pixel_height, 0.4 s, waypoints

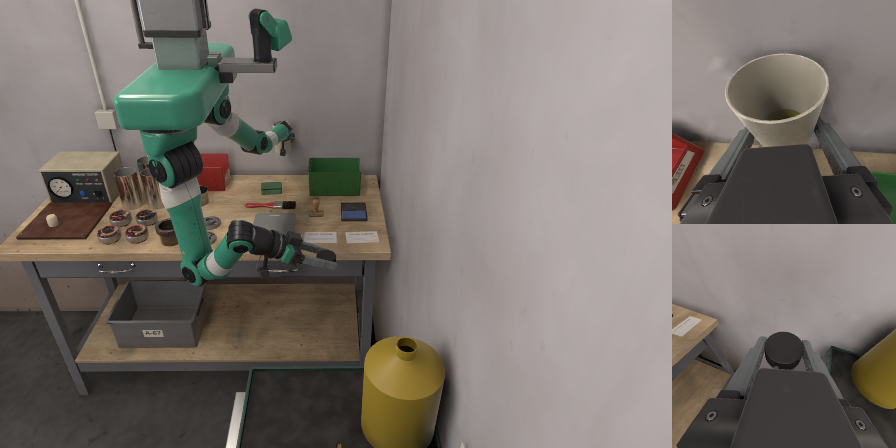R -16 747 992, 84 47 28, 32 0 -95, 51. L -244 866 2061, -13 53 84, 99 1 15, 75. Base. Camera 1002, 0 54 84, 100 -1 0

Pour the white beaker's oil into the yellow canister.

R327245296500499500490 L281131176501500498494 B500500500
